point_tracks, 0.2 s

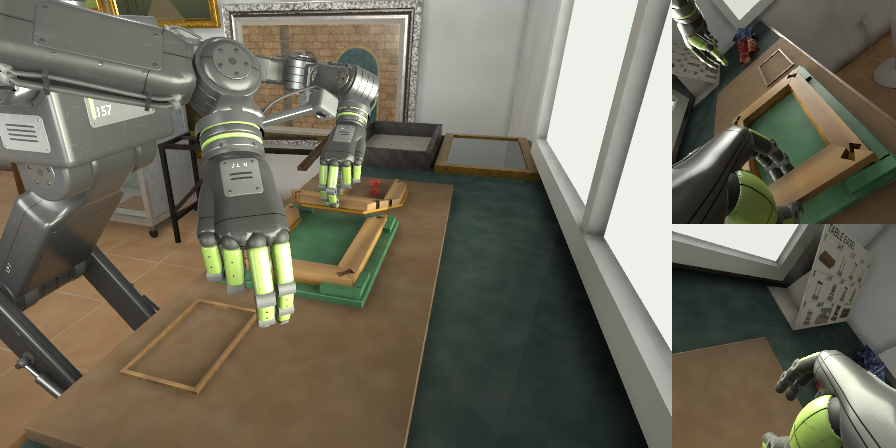R -68 71 424, 1 91 41, 30 39 -87, 43, tips 15 17 124, 24 76 125, 6 76 125, -10 41 66, -21 39 60. L -2 -52 820, 0 91 41, 30 -39 87, 26, tips 15 -25 124, 23 -66 125, 6 -67 125, -10 -42 56, -22 -41 51. Base. Camera 368, 0 -91 -41
0: (257.1, 179.5, 0.374)
1: (262.4, 278.2, 0.451)
2: (272.6, 312.3, 0.396)
3: (0.015, 0.017, 0.124)
4: (0.024, 0.076, 0.125)
5: (0.006, 0.076, 0.125)
6: (-0.010, 0.041, 0.066)
7: (-0.021, 0.039, 0.060)
10: (333.8, 134.2, 0.771)
11: (337.4, 192.1, 0.840)
12: (330.2, 200.2, 0.800)
13: (0.015, -0.025, 0.124)
14: (0.023, -0.066, 0.125)
15: (0.006, -0.067, 0.125)
16: (-0.010, -0.042, 0.056)
17: (-0.022, -0.041, 0.051)
base: (0.000, 0.000, 0.000)

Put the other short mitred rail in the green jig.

4: (0.024, 0.077, 0.125)
10: (333.1, 138.5, 0.773)
11: (336.2, 197.0, 0.836)
12: (331.5, 202.7, 0.809)
13: (0.017, -0.050, 0.117)
14: (0.022, -0.054, 0.121)
15: (0.005, -0.055, 0.121)
17: (-0.021, -0.041, 0.052)
